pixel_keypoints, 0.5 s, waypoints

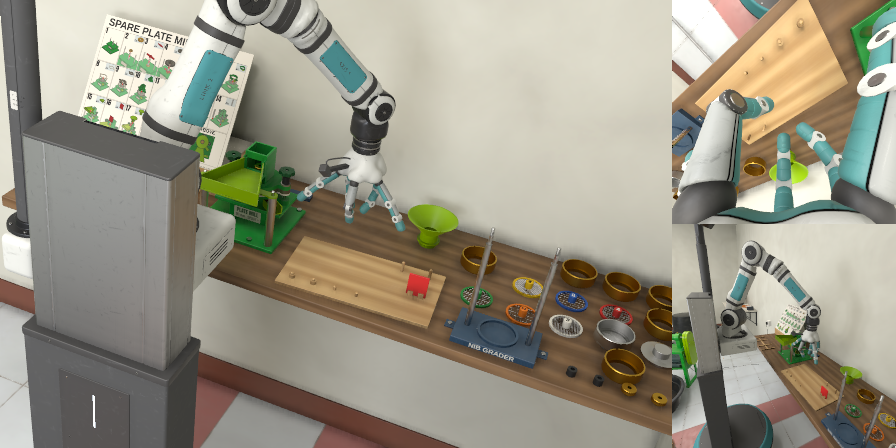R 41 -31 1834, -14 84 53, 33 -47 82, 38, tips 0 -33 147, 113 -37 129, 14 20 147, -14 19 147, -112 -37 129. Base. Camera 1119, 13 -84 -53

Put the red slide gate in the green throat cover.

R543418497530497499537482495t500509499i500500501m498497499r502498500l500500501 B500500500
